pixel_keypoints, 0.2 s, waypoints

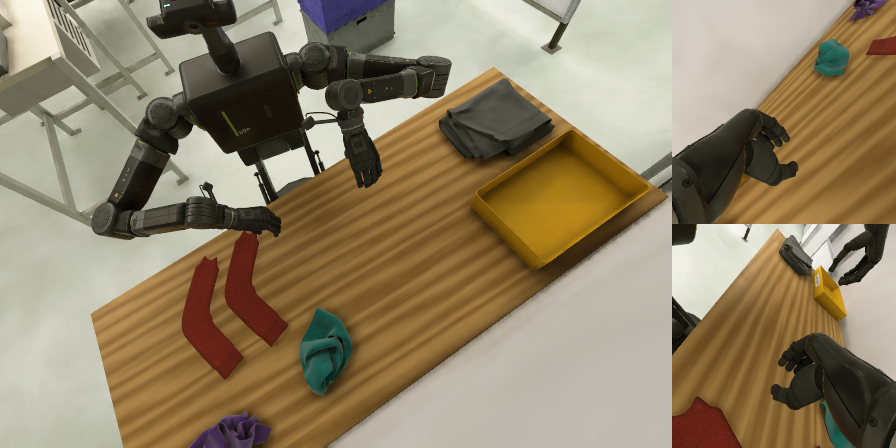R -214 14 968, 17 47 86, 93 -38 2, 30, tips 15 24 124, 21 70 125, 4 69 125, -12 70 122, -28 72 109. L 64 -132 882, 14 40 91, -32 -85 42, 33, tips 15 -23 125, 21 -70 125, 4 -70 125, -12 -71 121, -28 -73 109. Base. Camera 1786, -14 -40 -91

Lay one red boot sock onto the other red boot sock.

R414475500424509500436502500t500500500i500500500m500501500r500500500l500500500 L518389500t500501500i500499500r500501500l500500500 B514441488
